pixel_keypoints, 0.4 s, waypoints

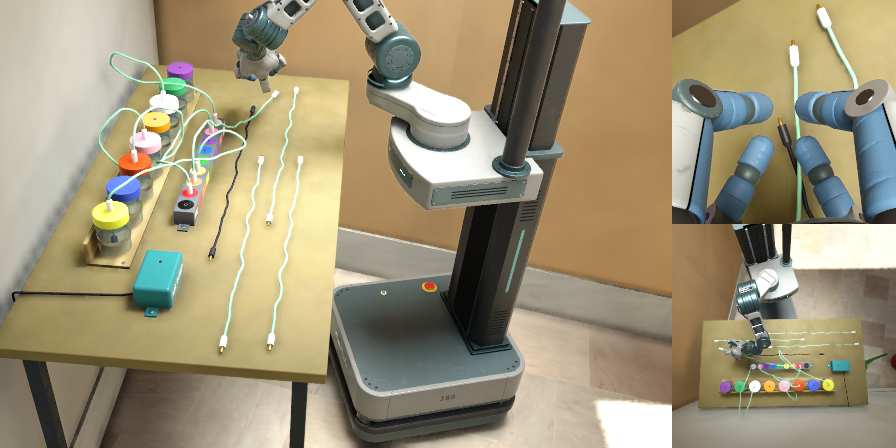R -199 -403 2007, 1 17 98, 27 95 -17, 30, tips 0 -25 157, 25 0 157, 0 25 157, -25 0 158. Base. Camera 1049, 6 -79 -61

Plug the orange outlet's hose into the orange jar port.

R421276560430281555438299557i500500500m500500500r500500500 B500500500
